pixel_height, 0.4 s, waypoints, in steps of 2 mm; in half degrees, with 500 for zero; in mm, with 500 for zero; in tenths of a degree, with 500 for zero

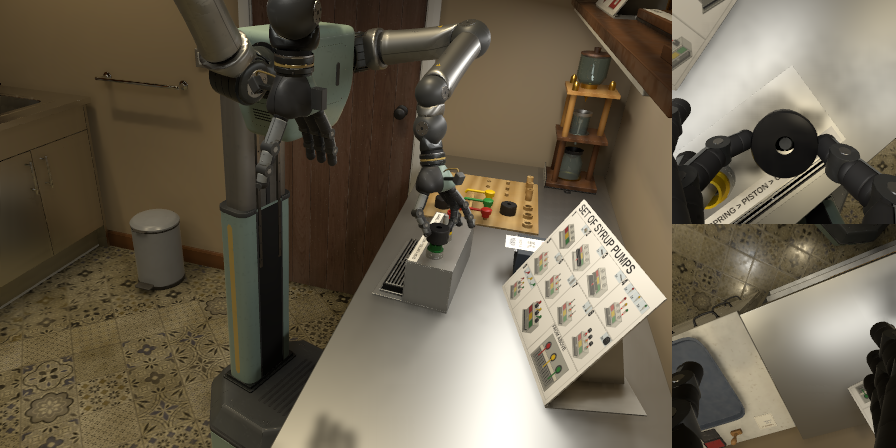R -57 306 826, 0 100 0, 58 0 82, 126, tips 0 -75 145, 23 74 147, 0 74 147, -23 74 147. L 262 567 1144, 15 94 -30, -90 0 -44, 46, tips 0 33 145, 23 -78 145, 0 -30 146, -23 -78 145. Base. Camera 1626, 2 44 90, 100 -3 0

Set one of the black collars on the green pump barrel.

R293164660 L437228527500500500486t500486497i500500500m500520495r500500500 B500500500
